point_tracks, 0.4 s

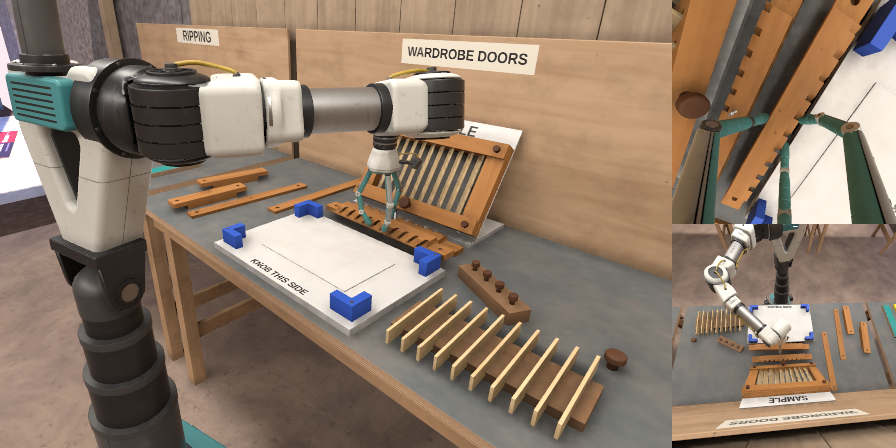R 120 -5 1187, 0 91 42, -74 28 -61, 50, tips 0 -33 201, 25 16 201, -26 17 201. Base. Camera 549, 0 -91 -42
0: (382.3, 178.2, 1.136)
1: (389.1, 217.5, 1.208)
2: (371.1, 224.9, 1.166)
3: (0.000, -0.033, 0.201)
4: (0.025, 0.016, 0.201)
5: (-0.026, 0.017, 0.201)
base: (0.000, 0.000, 0.000)

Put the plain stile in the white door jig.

0: (360.3, 161.4, 1.079)
1: (366.6, 204.4, 1.147)
2: (351.5, 210.3, 1.114)
3: (0.000, -0.026, 0.200)
4: (0.025, 0.012, 0.201)
5: (-0.027, 0.013, 0.201)
